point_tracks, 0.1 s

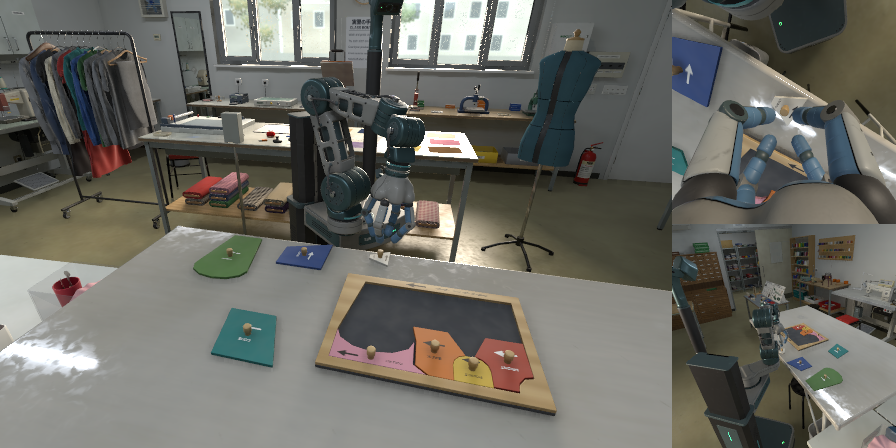R 127 25 927, -13 92 38, 87 29 -40, 38, tips 0 -29 158, 29 0 157, 0 29 157, -28 0 157. Base. Camera 516, 1 -89 -45
0: (392.3, 188.8, 0.882)
1: (373.4, 229.3, 0.939)
2: (394.0, 236.0, 0.915)
3: (0.000, -0.029, 0.158)
4: (0.029, 0.000, 0.157)
5: (0.000, 0.029, 0.157)
6: (-0.028, 0.000, 0.157)
base: (0.000, 0.000, 0.000)

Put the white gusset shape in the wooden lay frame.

0: (392.5, 190.3, 0.885)
1: (373.4, 230.3, 0.943)
2: (393.9, 237.1, 0.920)
3: (0.000, -0.029, 0.157)
4: (0.028, 0.000, 0.157)
